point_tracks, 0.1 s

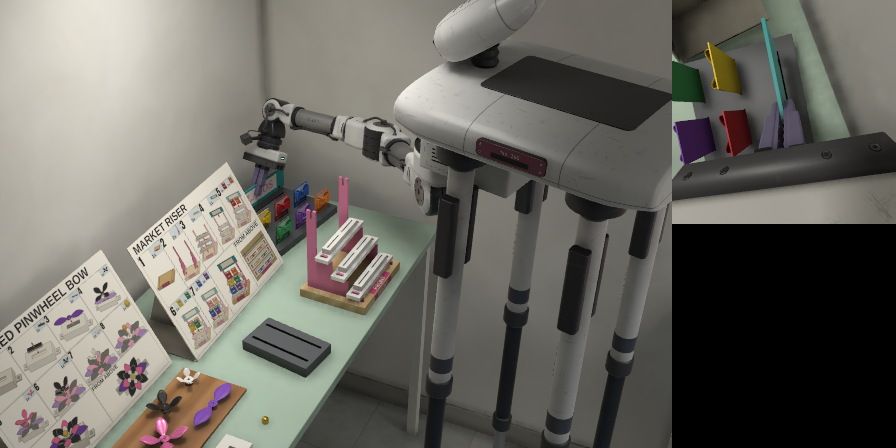R -219 -92 2449, -27 95 12, -83 -30 48, 3. Base. Camera 2113, 0 -84 -54
0: (266.5, 147.2, 2.434)
1: (258.4, 190.6, 2.443)
2: (251.7, 188.2, 2.454)
base: (0.000, 0.000, 0.000)

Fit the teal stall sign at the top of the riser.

0: (269.6, 143.6, 2.418)
1: (261.0, 187.1, 2.428)
2: (255.1, 185.0, 2.438)
